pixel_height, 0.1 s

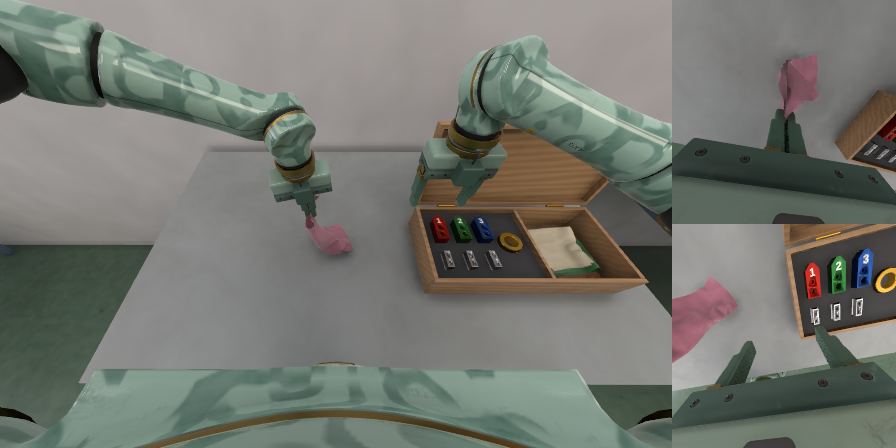R 201 329 297, 1 100 0, 100 -1 1, 84. L -59 397 320, 9 100 2, 98 -9 19, 2. Base. Head 0 54. Camera 592, 0 81 58, 100 0 0

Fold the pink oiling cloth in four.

L303216180500495498503 E499500
